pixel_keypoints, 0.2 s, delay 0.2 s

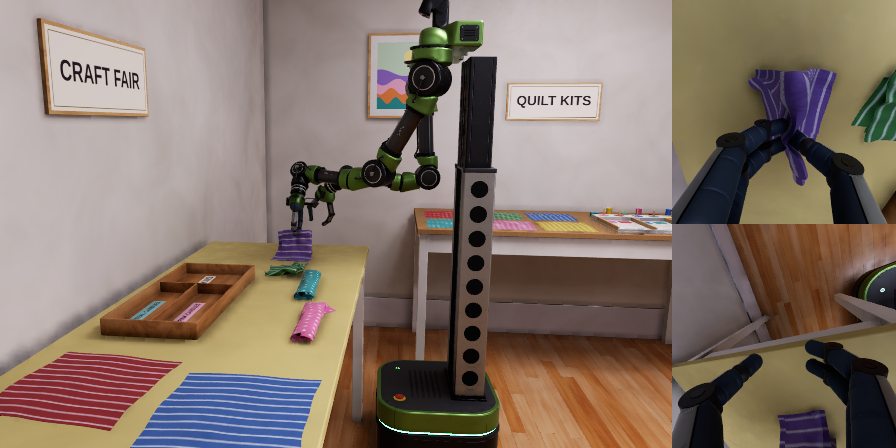R -78 -18 2432, -27 94 19, 91 31 -27, 47, tips 0 -32 146, 12 31 146, -12 31 146. L -160 30 2177, -7 98 18, -11 17 -98, 0, tips 0 11 145, 12 -4 146, -12 -2 147. Base. Camera 1326, 1 -98 -18

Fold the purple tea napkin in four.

R489454500474488501489497499t500499500i500501500m500500500 L460451475456497476457496476t500489495i500509496m500510495 B500500500
